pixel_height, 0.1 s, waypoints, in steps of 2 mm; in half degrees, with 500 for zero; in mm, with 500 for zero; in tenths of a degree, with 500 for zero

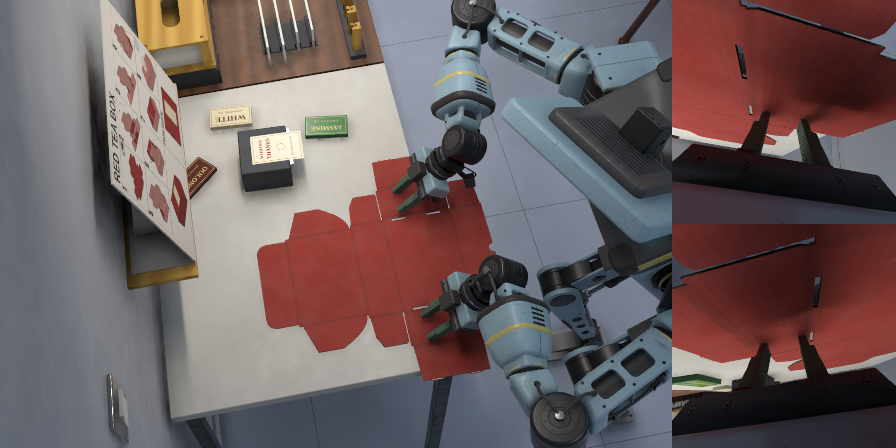R 70 1649 1030, -61 78 -12, 18 0 -98, 40. L 118 1649 728, -62 77 -12, 18 0 -98, 40. Base. Camera 2468, -4 86 51, 100 5 0

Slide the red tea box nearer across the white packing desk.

R407200416500502497540 L430319418500500498540 B500500500
